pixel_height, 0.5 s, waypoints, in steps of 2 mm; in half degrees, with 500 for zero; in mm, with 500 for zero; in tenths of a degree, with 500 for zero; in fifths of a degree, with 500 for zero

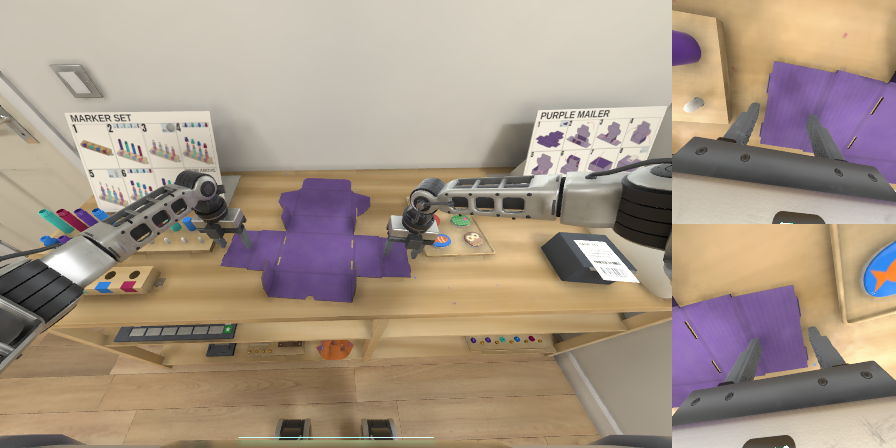R 179 519 352, -7 100 0, 100 7 -7, 66. L -289 520 384, 7 100 0, 100 -7 -7, 66. Base. Head 0 49. Camera 1341, 0 75 66, 100 0 0

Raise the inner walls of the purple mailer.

R396251412501501499500 L238242412500500501500 B500500499 E500496
